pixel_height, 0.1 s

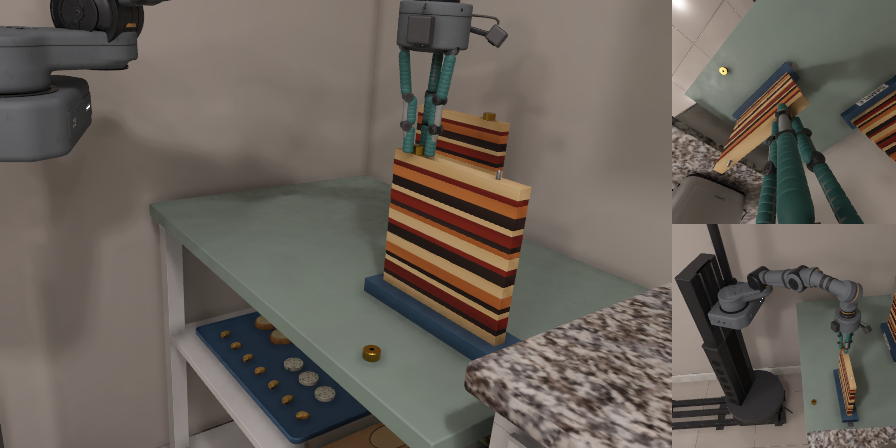R 137 181 874, 0 100 0, -58 0 82, 22. Base. Camera 442, 2 34 94, 100 -5 0

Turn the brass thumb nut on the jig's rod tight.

R420143261500501500519 B500500500
